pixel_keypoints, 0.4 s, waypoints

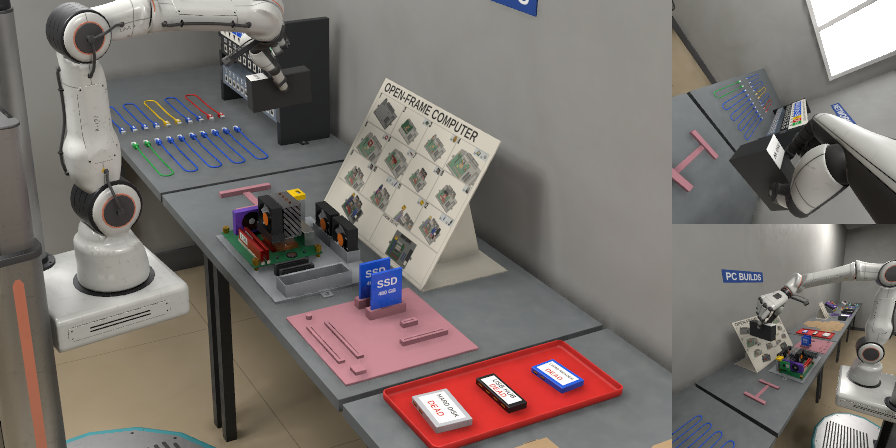R -142 -345 2499, 36 61 71, -47 -54 70, 20, tips 21 37 176, 22 92 177, 9 64 89, -14 61 79, -31 60 72. Base. Camera 1888, 0 -91 -42

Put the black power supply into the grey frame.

R420288517442343518438337514t504543484i506462485m500499501r500500500l501500500 B500500500
